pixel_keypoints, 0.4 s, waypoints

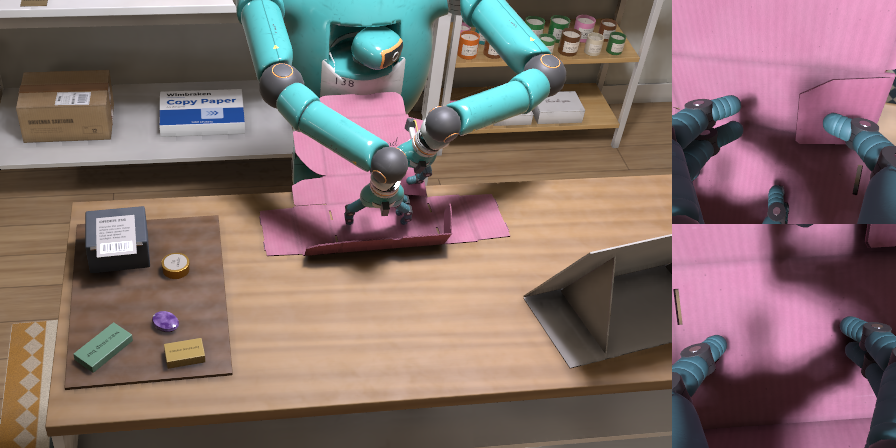R 87 -14 2047, -7 43 90, 99 -8 12, 97, tips 0 -57 145, 12 53 147, -12 60 146. L 130 -100 2104, -37 44 82, 92 6 39, 65, tips 0 41 140, 12 -42 142, -12 -42 142. Base. Camera 1373, 5 -74 -67

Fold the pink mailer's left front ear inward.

R528416475504456479545454475t500509500i500480485m500477492 L601361469590411471548399459t500515506i500489505m500490505 B500500500
